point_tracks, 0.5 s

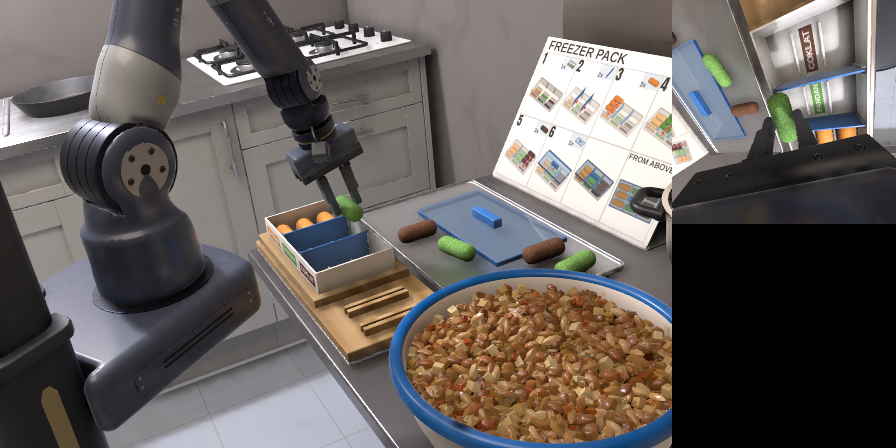R 16 -37 1168, 36 80 48, -85 50 -19, 29. Base. Camera 1347, -14 -89 -43
0: (317.8, 139.7, 1.110)
1: (356.6, 193.7, 1.173)
2: (332.0, 208.1, 1.163)
base: (0.000, 0.000, 0.000)

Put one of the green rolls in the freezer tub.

0: (311.6, 145.2, 1.120)
1: (348.7, 199.1, 1.182)
2: (328.8, 210.9, 1.175)
